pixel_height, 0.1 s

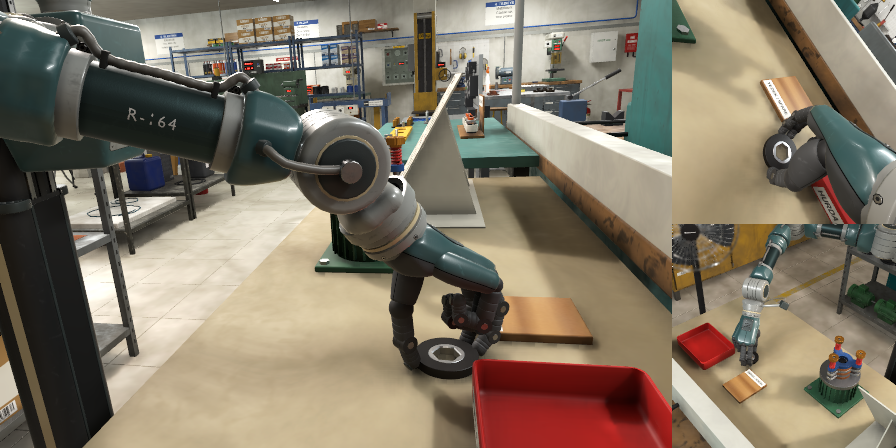R 86 250 416, 0 100 0, 93 0 36, 52, tips 15 14 124, 24 80 125, 6 82 125, -10 40 59, -21 39 54. Base. Camera 264, -2 28 96, 100 7 0

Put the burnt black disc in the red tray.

R441328034500500501485t501522496i499488499m500486498r500501499l500500499 B500500500
